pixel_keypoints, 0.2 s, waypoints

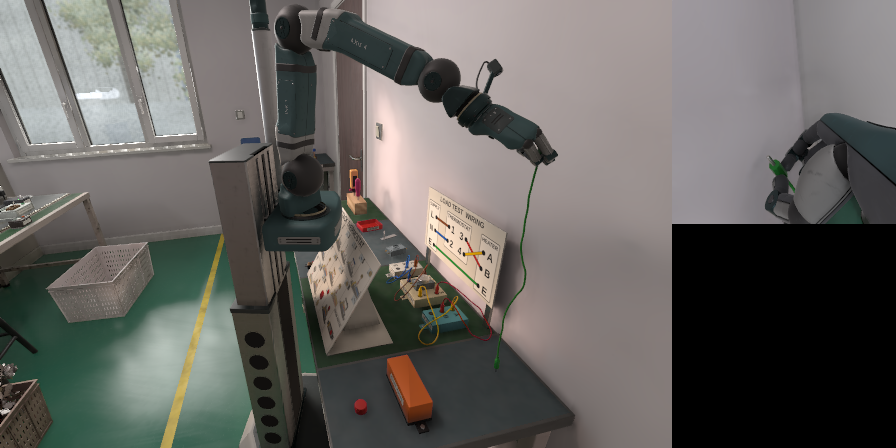R 373 -115 581, 74 52 42, 15 49 -86, 1, tips 17 35 106, 18 58 108, 6 45 63. Base. Camera 1491, -4 -91 -40

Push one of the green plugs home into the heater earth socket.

R671327481705392474711394481t499502500i501495497m500500500 B500500500
